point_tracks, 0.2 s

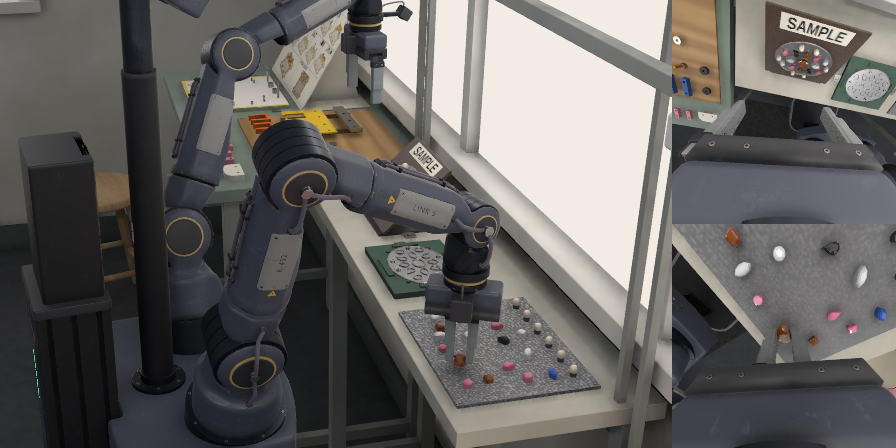R 190 197 1584, -1 91 41, 97 10 -20, 19. L 55 -268 2059, -1 91 41, 37 38 -85, 110. Base. Camera 857, 1 -91 -41
0: (464.0, 282.3, 1.534)
1: (446.3, 350.4, 1.588)
2: (472.0, 353.6, 1.580)
10: (364.1, 28.2, 2.010)
11: (376.1, 97.1, 2.004)
12: (350.4, 79.3, 2.114)
base: (0.000, 0.000, 0.000)

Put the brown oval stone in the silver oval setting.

0: (462.2, 264.7, 1.540)
1: (451.0, 334.1, 1.591)
2: (464.1, 335.6, 1.587)
10: (364.0, 28.2, 2.010)
11: (375.9, 97.0, 2.004)
12: (350.3, 79.2, 2.114)
